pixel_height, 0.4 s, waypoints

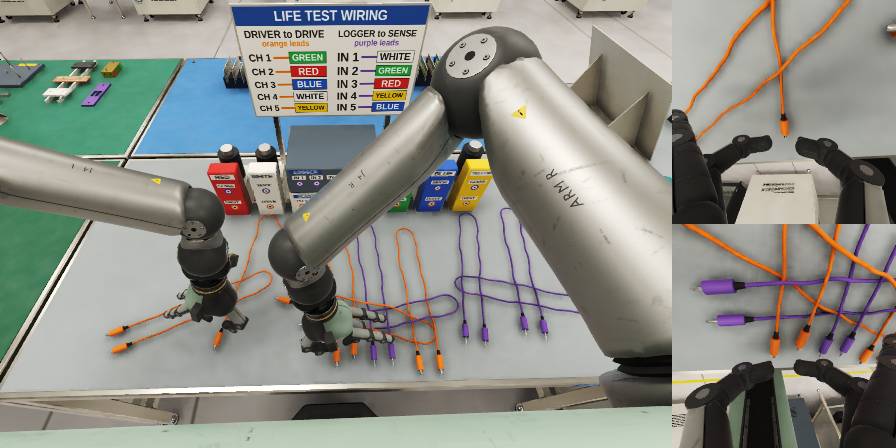R 7 647 170, 21 96 -17, 96 -16 25, 19, tips 0 -19 129, 23 103 129, 0 18 131, -23 103 129. L -250 642 215, -17 97 -16, 94 11 -31, 23, tips 0 21 129, 23 -102 130, 0 -20 130, -23 -100 132. Base. Head -2 53. Camera 696, 0 80 60, 100 0 0

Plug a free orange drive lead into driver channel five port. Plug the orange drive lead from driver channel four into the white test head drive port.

R337346041500500500501t500500500i500500499m500500500r500500499 L211330037500503500500t500500500i500501500m500499500r500498498 B500500500
